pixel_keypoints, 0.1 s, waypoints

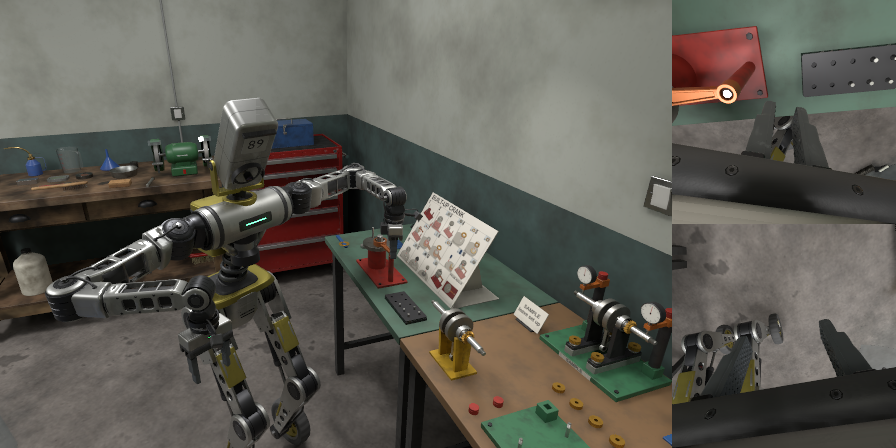R -295 343 1057, 2 92 39, -69 29 -67, 70. L 198 102 1550, 2 92 38, -2 38 -92, 19. Base. Camera 850, -2 -92 -39

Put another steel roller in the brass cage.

R369651500 L559510473558562474557555474 B500500500
